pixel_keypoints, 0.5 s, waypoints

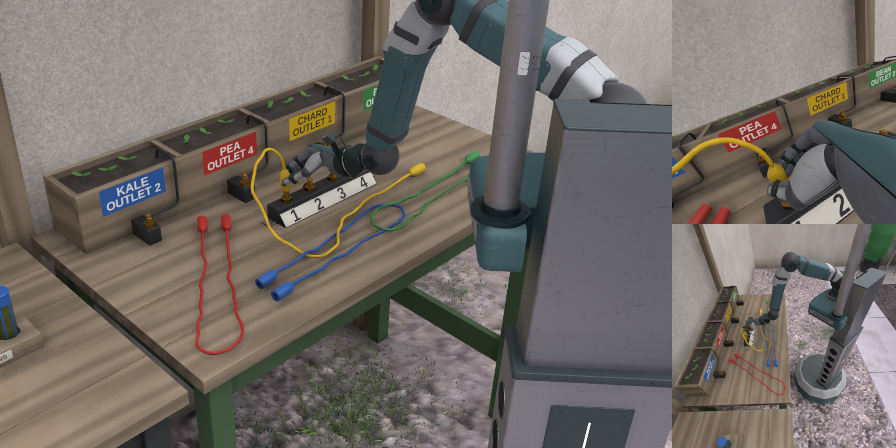R -104 -102 1732, -84 49 22, -7 -51 86, 16, tips 13 29 124, 19 60 126, 4 60 125. Base. Camera 1783, 1 -85 -53

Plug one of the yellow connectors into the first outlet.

R498391503451436507451430499t504534486i501479491m501488495 B500500500
